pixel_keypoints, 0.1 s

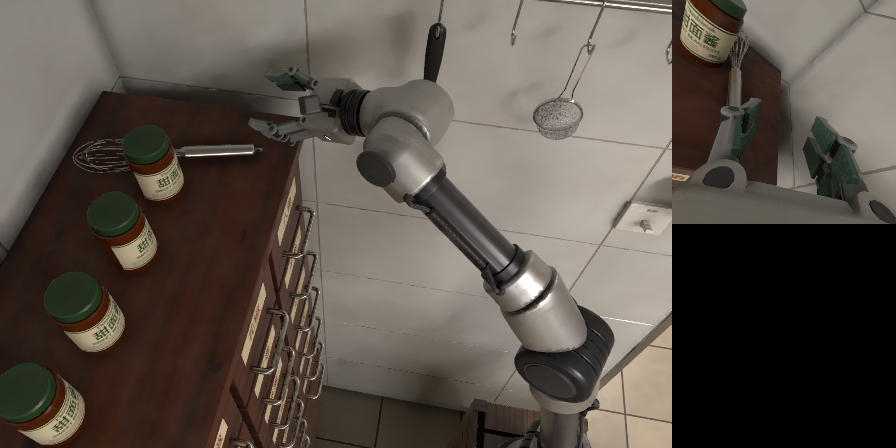R -94 -182 907, -81 -19 56, 29 -95 11, 67. Camera 2248, -1 -56 -83

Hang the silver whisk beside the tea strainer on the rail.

R499331498427362497444284498
